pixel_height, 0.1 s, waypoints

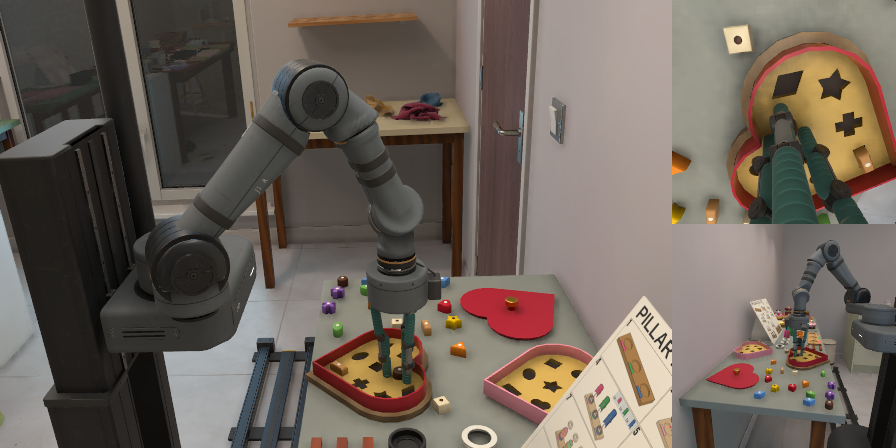R 73 666 939, 1 100 0, -55 0 -83, 29. Base. Camera 696, -2 38 92, 100 6 0

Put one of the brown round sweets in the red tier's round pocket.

R399368031500500500503 B500500500
